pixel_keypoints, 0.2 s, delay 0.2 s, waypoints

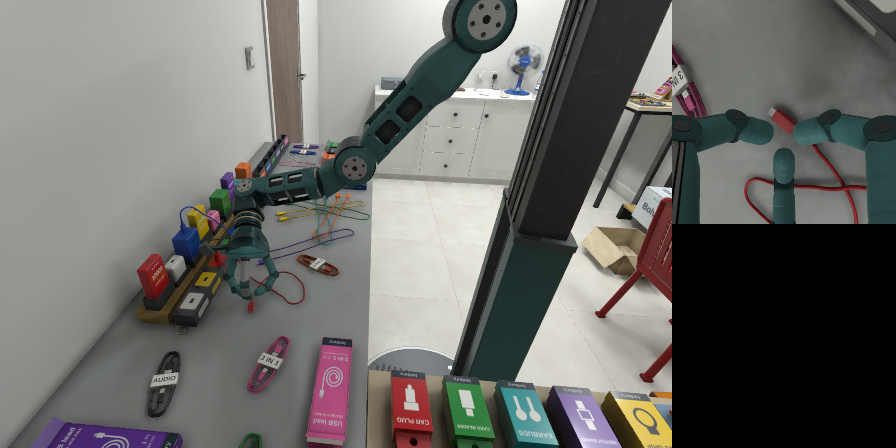R -191 165 783, 3 100 7, -9 -6 99, 19, tips 0 -19 136, 15 9 136, -15 9 136. Base. Camera 580, 1 -85 -53

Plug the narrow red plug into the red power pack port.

R413539512414621512417614511t500499500i500500500m500500500 B500500501
